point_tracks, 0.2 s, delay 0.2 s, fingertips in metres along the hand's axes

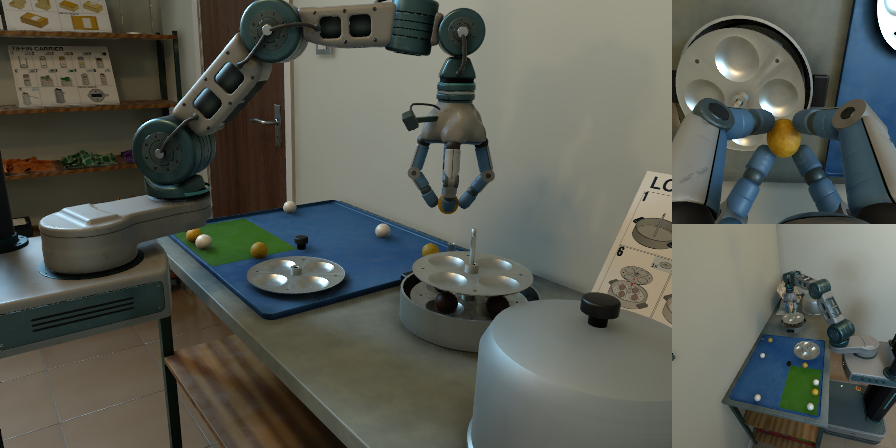R 188 -43 916, -1 96 29, 17 -29 94, 31, tips 0 -25 156, 24 0 157, 0 25 157, -25 0 156. Base. Camera 1243, 1 -96 -29
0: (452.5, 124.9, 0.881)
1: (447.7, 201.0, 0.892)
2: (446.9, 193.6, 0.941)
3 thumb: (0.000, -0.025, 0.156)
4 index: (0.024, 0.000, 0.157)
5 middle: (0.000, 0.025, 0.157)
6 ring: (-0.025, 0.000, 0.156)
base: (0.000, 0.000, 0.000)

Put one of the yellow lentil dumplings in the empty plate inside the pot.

0: (454.4, 125.7, 0.874)
1: (449.3, 201.4, 0.892)
2: (448.7, 196.0, 0.926)
3 thumb: (0.000, -0.024, 0.156)
4 index: (0.020, 0.000, 0.155)
5 middle: (0.000, 0.021, 0.156)
6 ring: (-0.022, 0.000, 0.155)
